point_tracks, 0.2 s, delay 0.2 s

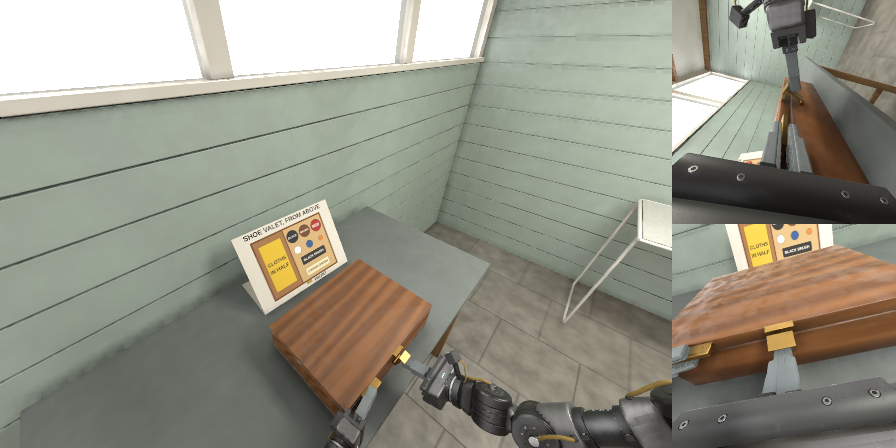R 198 386 702, -64 -3 76, 70 -41 58, 0. L 87 422 629, 57 -48 67, 2 82 57, 8. Base. Head 0 35. Camera 814, 0 -82 -58
0: (449.3, 385.0, 0.610)
1: (404.4, 365.2, 0.696)
2: (408.3, 359.9, 0.708)
10: (343.8, 444.2, 0.549)
11: (369.8, 395.3, 0.637)
12: (370.5, 390.4, 0.621)
base: (0.000, 0.000, 0.000)
head: (0.001, 0.618)

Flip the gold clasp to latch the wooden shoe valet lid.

0: (448.6, 384.1, 0.611)
1: (403.9, 364.4, 0.696)
2: (407.9, 359.1, 0.708)
10: (343.4, 443.6, 0.550)
11: (369.5, 394.7, 0.638)
12: (370.1, 390.0, 0.623)
